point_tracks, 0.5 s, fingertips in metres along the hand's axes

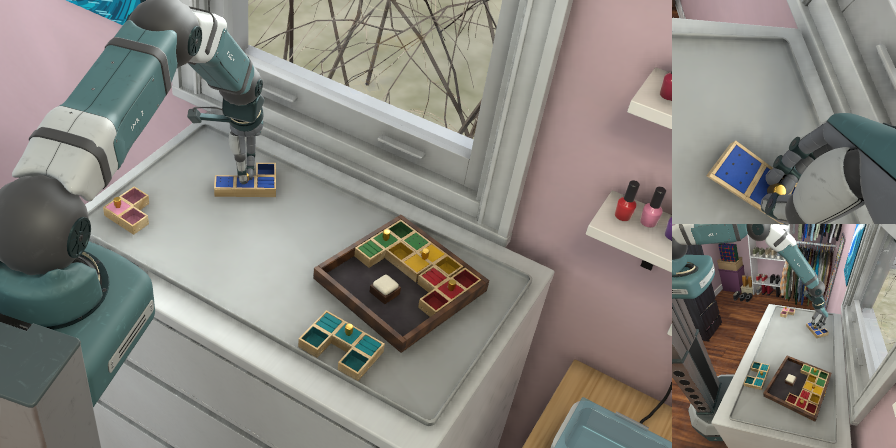R -177 -95 1800, -1 93 37, 6 -37 93, 8, tips 15 36 124, 23 58 125, 7 60 124. Base. Camera 1222, 6 -72 -69
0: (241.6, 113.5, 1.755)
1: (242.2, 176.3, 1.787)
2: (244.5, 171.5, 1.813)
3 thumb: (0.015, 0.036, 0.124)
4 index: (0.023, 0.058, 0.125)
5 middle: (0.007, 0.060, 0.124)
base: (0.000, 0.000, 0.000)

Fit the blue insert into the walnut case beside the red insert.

0: (247.1, 95.7, 1.712)
1: (247.1, 159.6, 1.748)
2: (249.0, 156.2, 1.767)
3 thumb: (0.015, 0.041, 0.122)
4 index: (0.023, 0.054, 0.124)
5 middle: (0.007, 0.057, 0.123)
